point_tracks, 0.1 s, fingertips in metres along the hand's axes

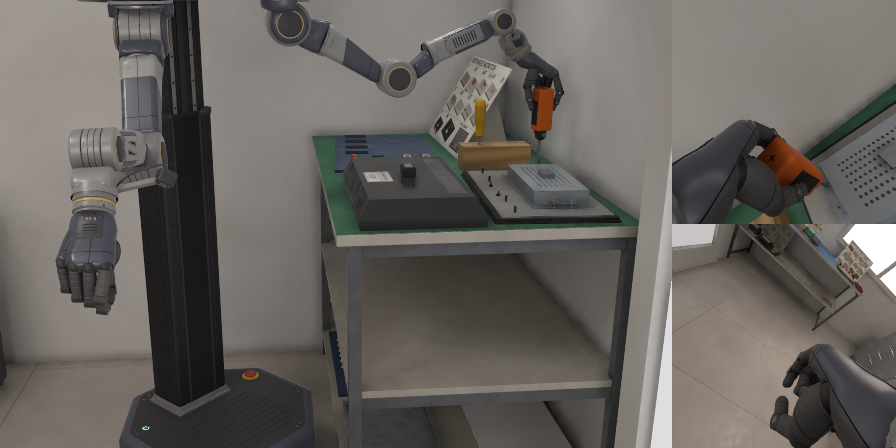R -323 122 1115, 1 95 30, 10 29 -95, 4, tips 18 33 106, 18 61 108, 7 43 74, -10 40 66, -22 39 60. L 530 -307 2039, 2 96 28, -100 1 2, 36, tips 24 -20 124, 23 -74 126, 7 -69 125, -10 -43 56, -22 -42 51. Base. Camera 525, -1 -95 -30
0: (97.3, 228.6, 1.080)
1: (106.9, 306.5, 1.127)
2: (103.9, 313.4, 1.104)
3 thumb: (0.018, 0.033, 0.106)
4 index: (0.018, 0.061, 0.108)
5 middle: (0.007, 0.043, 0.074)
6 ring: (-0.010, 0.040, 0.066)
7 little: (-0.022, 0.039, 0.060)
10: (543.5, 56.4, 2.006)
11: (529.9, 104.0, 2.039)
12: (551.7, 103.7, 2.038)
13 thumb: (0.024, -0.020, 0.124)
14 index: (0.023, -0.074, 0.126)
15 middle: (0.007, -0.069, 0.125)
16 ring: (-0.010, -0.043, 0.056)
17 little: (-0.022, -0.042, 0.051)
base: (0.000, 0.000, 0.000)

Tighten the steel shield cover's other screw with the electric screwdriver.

0: (97.4, 228.8, 1.079)
1: (107.1, 306.6, 1.127)
2: (104.0, 313.5, 1.103)
4 index: (0.018, 0.061, 0.107)
5 middle: (0.007, 0.044, 0.074)
7 little: (-0.021, 0.039, 0.060)
10: (544.2, 57.1, 2.004)
11: (533.1, 104.8, 2.035)
12: (548.8, 104.5, 2.040)
13 thumb: (0.011, -0.032, 0.122)
14 index: (0.024, -0.066, 0.125)
15 middle: (0.007, -0.067, 0.125)
base: (0.000, 0.000, 0.001)
